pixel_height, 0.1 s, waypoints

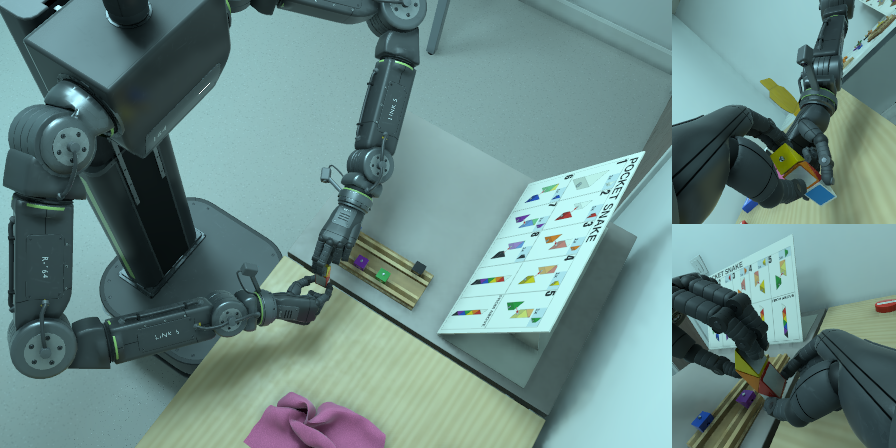R 36 1202 507, 48 47 74, 86 -8 -51, 10, tips 13 23 104, 13 54 105, 5 38 53, -9 36 47, -18 35 43. L 40 1158 526, -18 82 -54, 39 56 73, 30, tips 12 -17 104, 18 -60 105, 6 -60 105, -8 -34 49, -18 -34 45. Base. Camera 1292, 5 88 47, 100 -5 0

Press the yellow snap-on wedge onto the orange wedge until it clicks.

R320283089500502500490t501514496i502486495r501499501l501499500 L324259144500500500507t500503500i500496500m500496500r501501504l501501501 B500501500
